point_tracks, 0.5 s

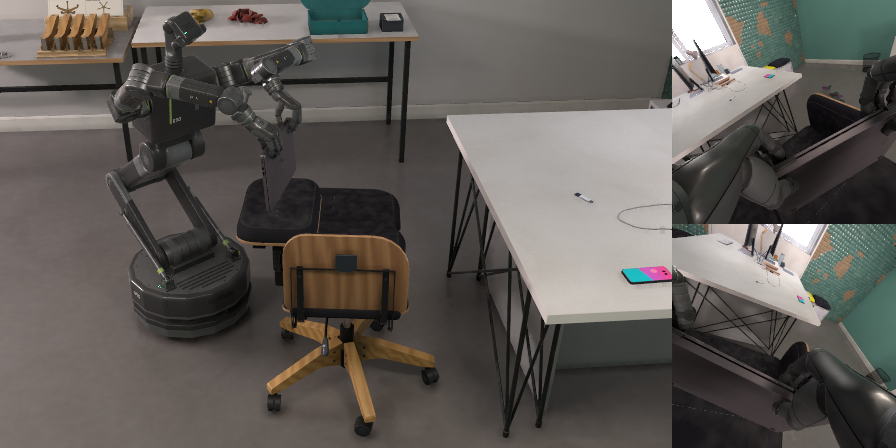R -211 -240 2592, 9 75 65, 96 11 -26, 11, tips 13 29 125, 22 55 126, 4 57 125, -12 57 122, -27 57 110. L -168 -329 2735, -6 98 21, -95 -12 29, 11, tips 17 -27 124, 21 -53 125, 7 -53 125, -12 -51 121, -27 -50 109. Base. Camera 2197, 1 -85 -53
0: (265.6, 119.5, 2.514)
1: (266.6, 149.7, 2.597)
2: (275.5, 150.5, 2.588)
3: (0.013, 0.029, 0.125)
4: (0.022, 0.055, 0.126)
5: (0.004, 0.057, 0.125)
6: (-0.012, 0.057, 0.122)
7: (-0.027, 0.057, 0.110)
10: (288.4, 93.5, 2.710)
11: (282.5, 128.0, 2.739)
12: (290.9, 128.8, 2.730)
13: (0.017, -0.027, 0.124)
14: (0.021, -0.053, 0.125)
15: (0.007, -0.053, 0.125)
16: (-0.012, -0.051, 0.121)
17: (-0.027, -0.050, 0.109)
base: (0.000, 0.000, 0.000)

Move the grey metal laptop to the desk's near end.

0: (265.5, 119.6, 2.512)
1: (268.2, 149.9, 2.592)
2: (274.0, 150.5, 2.587)
3: (0.017, 0.071, 0.104)
4: (0.019, 0.031, 0.113)
5: (0.005, 0.050, 0.122)
6: (-0.012, 0.053, 0.120)
7: (-0.025, 0.050, 0.108)
10: (288.4, 93.3, 2.709)
11: (284.0, 127.9, 2.737)
12: (289.4, 128.4, 2.731)
13: (0.020, -0.069, 0.105)
14: (0.019, -0.031, 0.114)
15: (0.005, -0.040, 0.117)
16: (-0.012, -0.047, 0.120)
17: (-0.025, -0.048, 0.108)
base: (0.000, 0.002, 0.002)
